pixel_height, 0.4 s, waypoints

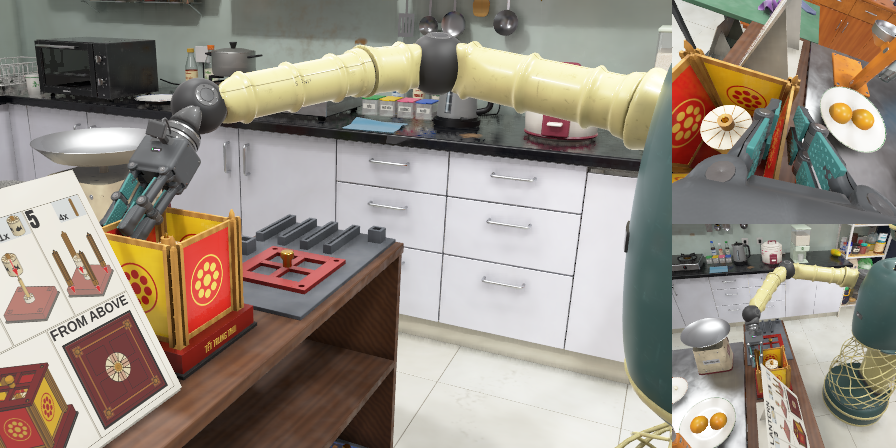R -291 308 908, -34 63 -70, -90 0 44, 20. Base. Camera 468, 0 31 95, 100 -1 0

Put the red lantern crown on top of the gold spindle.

R126220169500500500499 B500500500
